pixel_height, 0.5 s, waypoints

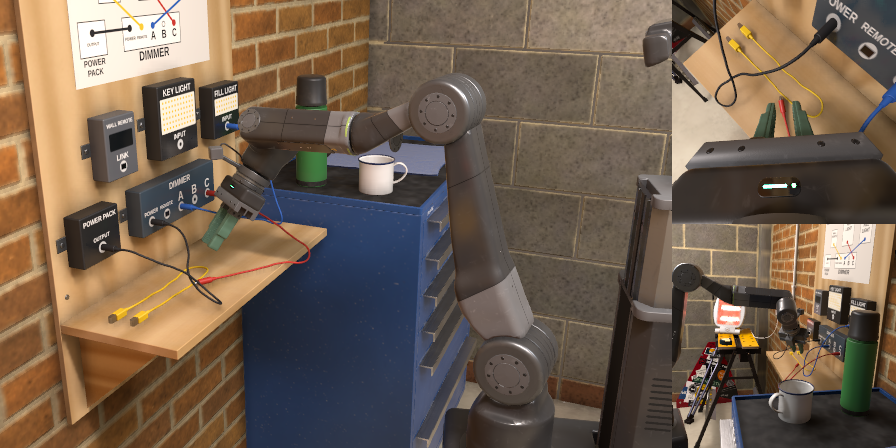R -229 507 1332, -53 80 -28, -47 0 88, 24. Base. Camera 589, 0 33 94, 100 -1 0

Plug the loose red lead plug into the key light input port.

R211260045500486500500
